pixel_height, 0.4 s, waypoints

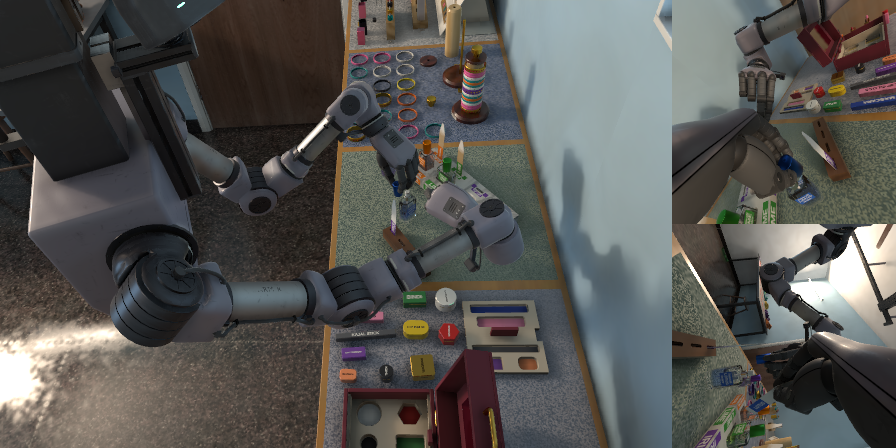R 134 918 813, 3 58 82, -85 -41 32, 0, tips 15 41 124, 21 52 125, 5 52 125, -12 43 56, -28 40 50. L 45 942 895, 9 99 -10, -68 14 72, 14, tips 14 -32 124, 22 -62 126, 5 -59 126, -11 -54 122, -30 -55 110. Base. Camera 1083, -8 77 64, 99 11 0

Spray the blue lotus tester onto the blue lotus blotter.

R434214114500504499500t502512495i499492497m500495498r500499500l500499500 L397194108500504500487t503484495i499515495m500502499r500500500l500500500 B500500500
